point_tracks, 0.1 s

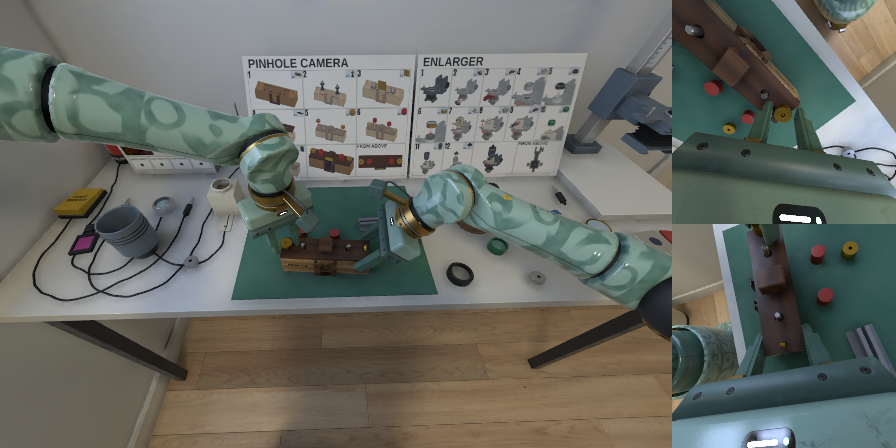R 50 59 522, -61 50 62, 4 -76 65, 48. L -98 37 506, -1 65 76, -86 39 -34, 31. Base. Head 2 49. Camera 473, 0 -66 -76
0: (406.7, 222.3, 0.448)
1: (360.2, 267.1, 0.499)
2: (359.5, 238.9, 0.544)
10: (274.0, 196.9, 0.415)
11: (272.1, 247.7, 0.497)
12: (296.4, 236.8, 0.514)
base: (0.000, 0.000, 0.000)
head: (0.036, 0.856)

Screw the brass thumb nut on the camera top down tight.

0: (406.7, 222.5, 0.448)
1: (360.1, 264.9, 0.503)
2: (359.5, 240.9, 0.541)
10: (274.0, 196.2, 0.415)
11: (276.0, 251.0, 0.491)
12: (292.5, 233.0, 0.520)
